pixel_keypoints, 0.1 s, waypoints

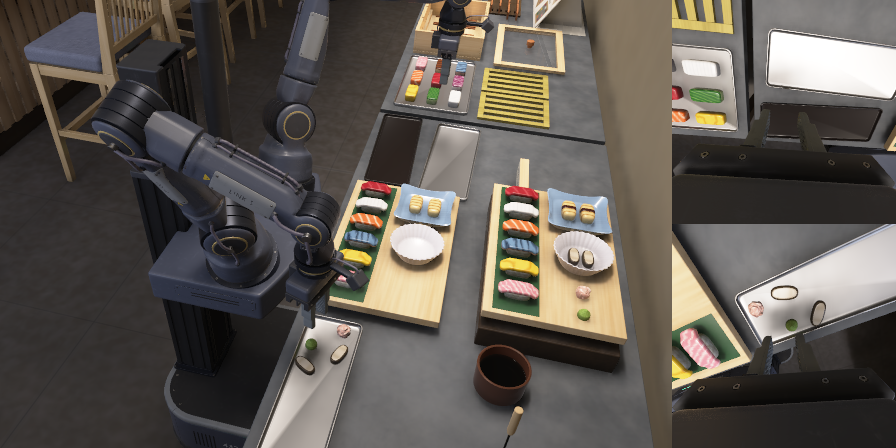R -36 162 1072, -2 76 66, -54 55 -64, 30. L 288 -392 1578, -2 76 65, -25 63 -74, 37. Base. Camera 1753, 2 -76 -65

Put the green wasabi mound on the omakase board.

R475570495482627496467655494 L613212500606285500608271500 B500500500
